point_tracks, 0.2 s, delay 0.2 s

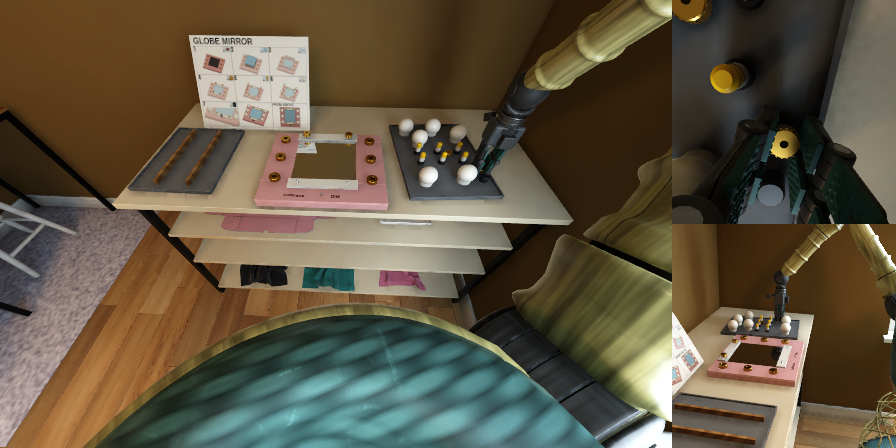R 467 -187 762, 0 61 79, 99 8 -6, 20. Base. Head -19 52. Camera 521, 0 -61 -79
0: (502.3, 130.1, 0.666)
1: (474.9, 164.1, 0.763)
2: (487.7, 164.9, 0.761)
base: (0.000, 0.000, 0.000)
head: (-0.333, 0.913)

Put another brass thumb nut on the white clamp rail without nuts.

0: (511.2, 114.8, 0.631)
1: (484.5, 152.8, 0.727)
2: (491.3, 153.2, 0.726)
head: (-0.332, 0.913)
